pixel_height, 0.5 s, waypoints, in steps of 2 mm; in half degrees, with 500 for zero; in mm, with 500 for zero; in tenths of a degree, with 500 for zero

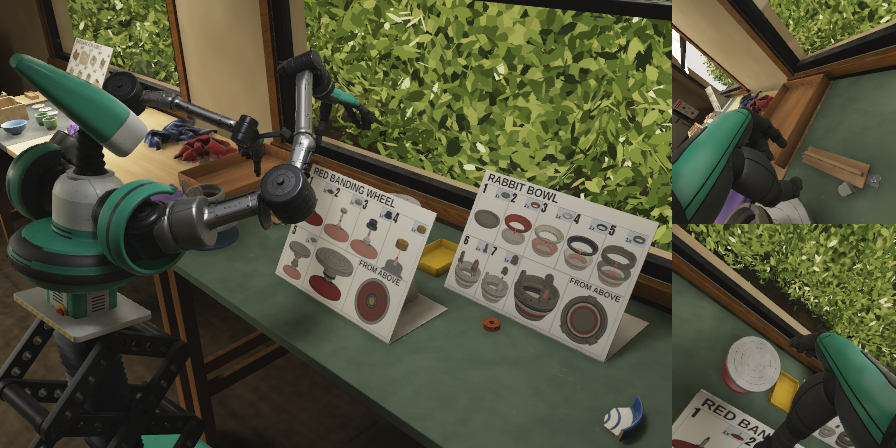R -22 562 1580, 1 100 1, 74 -1 67, 96, tips 15 -22 117, 21 117 119, 4 116 119, -13 117 115, -29 114 95. L -259 716 1786, -5 96 27, 2 28 -96, 26, tips 15 -19 124, 15 -76 126, 6 -44 74, -10 -40 66, -22 -39 59. Base. Camera 1713, -3 45 89, 100 6 0

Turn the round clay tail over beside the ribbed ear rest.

R339133576t499500499i501503497m500500500r500500501l500500500 L266205434501500499493t500497500i501505500m500500501r500500501l500500500 B500500500
